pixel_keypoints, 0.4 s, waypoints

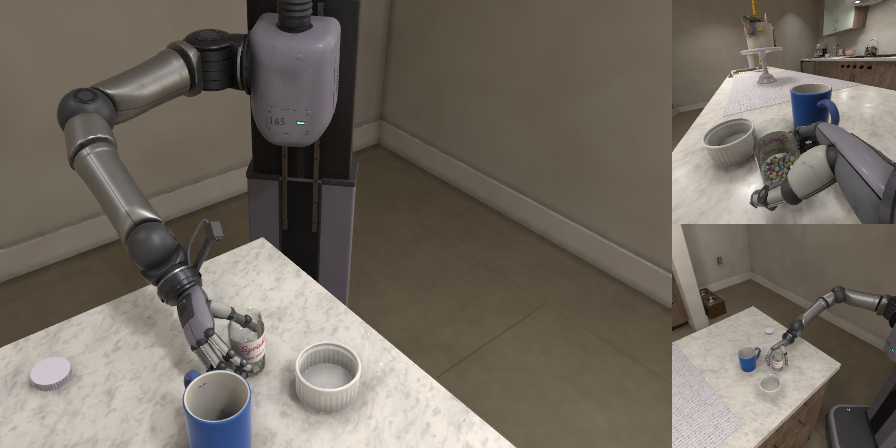R -122 172 911, 79 52 33, -4 57 -82, 68, tips 13 -1 105, 18 79 105, 3 81 105, -10 81 102. Camera 704, 4 -82 -57

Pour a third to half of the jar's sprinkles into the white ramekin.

R339619500416653493408710507t500508500i500491500m500492500r500492500
